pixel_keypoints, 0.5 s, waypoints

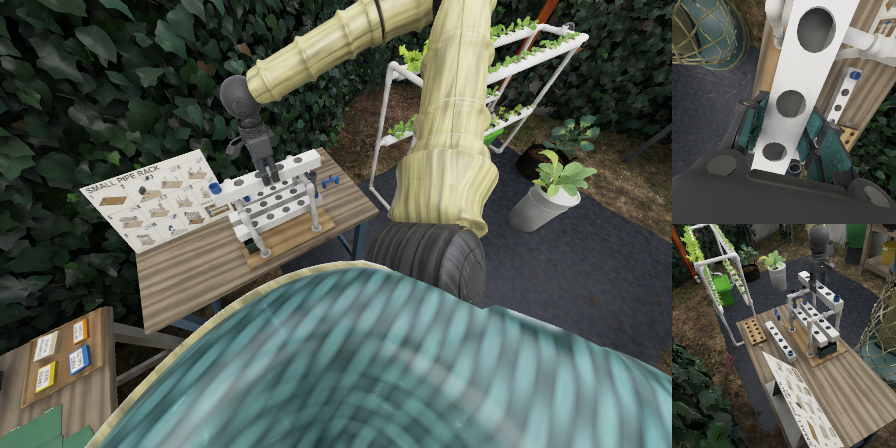R -215 -159 703, 0 56 83, -51 -71 48, 46. Base. Camera 854, -1 -56 -83

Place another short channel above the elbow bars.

R419377503434433507427417500 B500500500
